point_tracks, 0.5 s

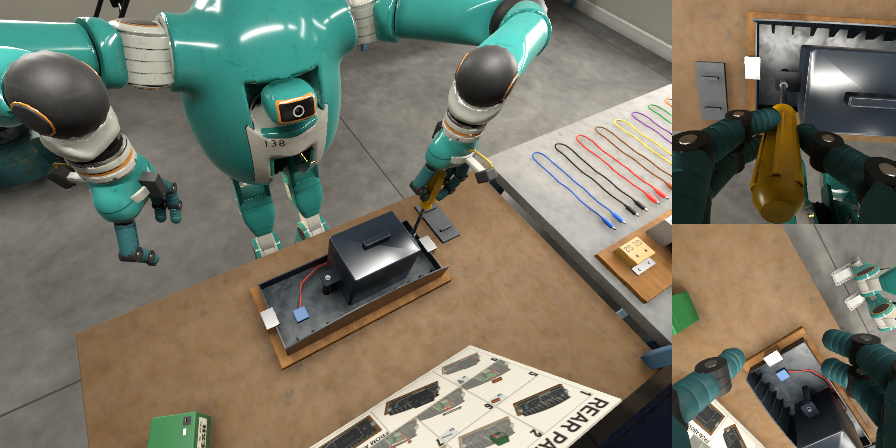R -260 16 493, -6 55 83, 4 -83 56, 55, tips 0 -37 146, 12 35 147, -12 35 147. L 179 -59 622, -5 55 84, -88 37 -30, 12, tips 0 15 144, 12 -11 145, -12 -17 146. Base. Camera 742, 6 -55 -83
0: (119.9, 179.9, 0.393)
1: (149.3, 256.3, 0.472)
2: (166.3, 213.0, 0.513)
3: (0.000, -0.037, 0.146)
4: (0.012, 0.035, 0.147)
5: (-0.012, 0.035, 0.147)
10: (453.7, 142.7, 0.521)
11: (424.3, 194.1, 0.617)
12: (438.1, 188.1, 0.627)
13: (0.000, 0.015, 0.144)
14: (0.012, -0.011, 0.145)
15: (-0.012, -0.017, 0.146)
base: (0.000, 0.000, 0.000)

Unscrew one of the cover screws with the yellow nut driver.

0: (119.7, 179.9, 0.393)
1: (149.1, 256.5, 0.472)
2: (166.3, 212.8, 0.514)
10: (455.5, 142.1, 0.521)
11: (433.9, 195.0, 0.615)
12: (431.1, 186.6, 0.626)
13: (0.000, -0.004, 0.135)
14: (0.012, 0.001, 0.140)
15: (-0.012, 0.002, 0.138)
